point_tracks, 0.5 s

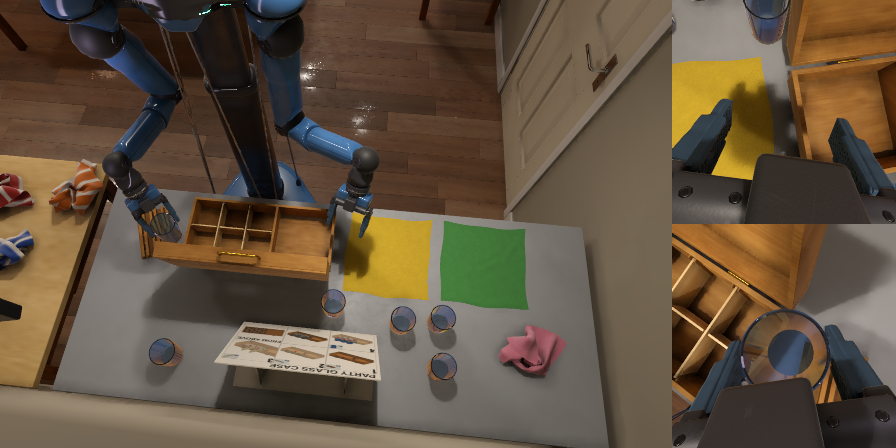R -527 3 1366, 35 74 58, -79 56 -24, 75. L 30 6 1343, -23 80 55, -91 -38 17, 94. Base. Camera 2255, 0 -39 -92
0: (138.9, 193.4, 1.297)
1: (176.1, 215.2, 1.378)
2: (148.6, 232.7, 1.355)
10: (355.1, 191.2, 1.277)
11: (327.7, 217.8, 1.353)
12: (362.4, 232.2, 1.333)
base: (0.000, 0.000, 0.000)

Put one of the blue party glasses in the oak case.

0: (162.6, 192.9, 1.300)
1: (197.1, 216.1, 1.380)
2: (171.2, 231.5, 1.360)
10: (355.0, 191.2, 1.277)
11: (327.6, 217.8, 1.352)
12: (362.4, 232.2, 1.333)
